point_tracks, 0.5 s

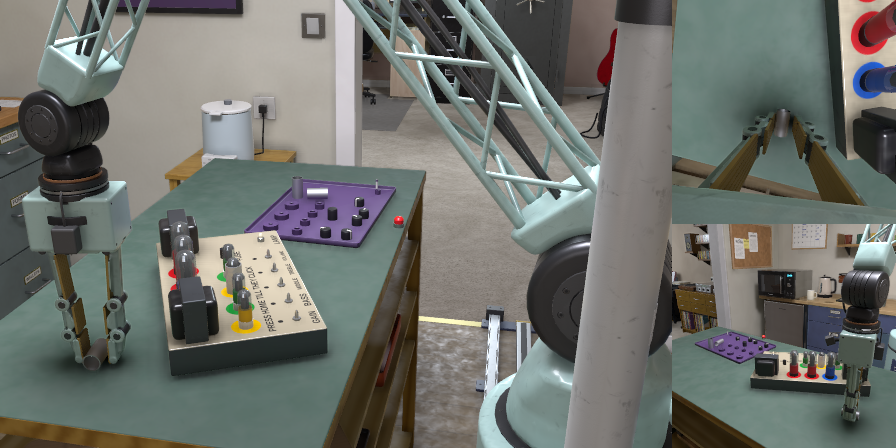R -351 176 1100, 1 93 36, 100 0 -5, 36. Base. Camera 595, -1 -93 -37
0: (86.2, 268.4, 1.056)
1: (78.5, 342.2, 1.101)
2: (116.0, 342.7, 1.098)
base: (0.000, 0.000, 0.000)

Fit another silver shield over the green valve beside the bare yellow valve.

0: (99.8, 257.6, 1.107)
1: (80.2, 338.3, 1.107)
2: (117.9, 338.7, 1.105)
